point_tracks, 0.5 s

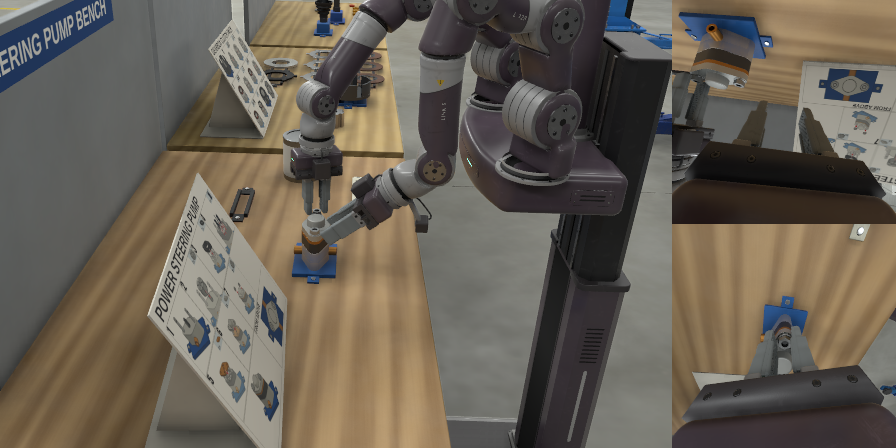R -41 -36 1414, -3 89 46, 95 -12 29, 22. L -5 8 1237, -76 49 43, -20 45 -87, 45. Base. Camera 729, 2 -89 -46
0: (315.6, 150.3, 1.358)
1: (304.9, 206.4, 1.408)
2: (324.7, 204.0, 1.420)
10: (385.5, 193.4, 1.186)
11: (328.7, 236.0, 1.209)
12: (336.0, 219.2, 1.266)
base: (0.000, 0.000, 0.000)

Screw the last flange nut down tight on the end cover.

0: (313.5, 150.9, 1.357)
1: (310.0, 207.8, 1.404)
2: (315.8, 204.0, 1.420)
10: (385.5, 193.3, 1.186)
11: (328.7, 236.0, 1.209)
12: (336.0, 219.2, 1.266)
